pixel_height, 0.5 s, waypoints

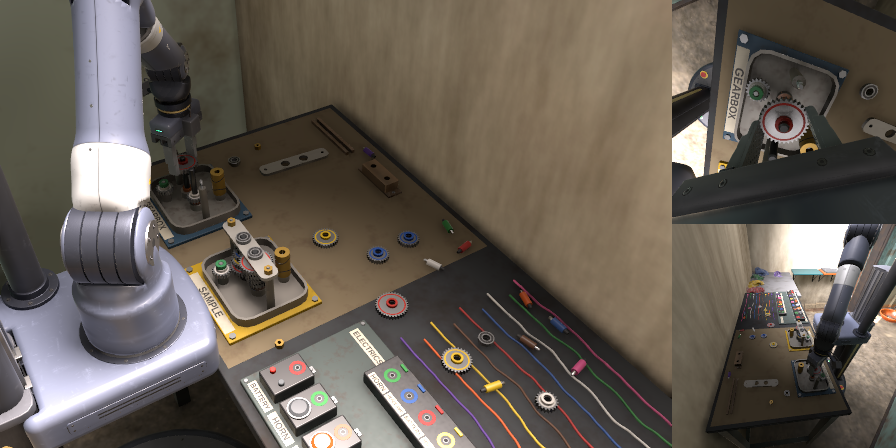R -304 836 1130, 0 100 0, 39 0 92, 55. Base. Camera 939, 1 67 75, 100 -1 0

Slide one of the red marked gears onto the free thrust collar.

R185180049500500500490 B500500500
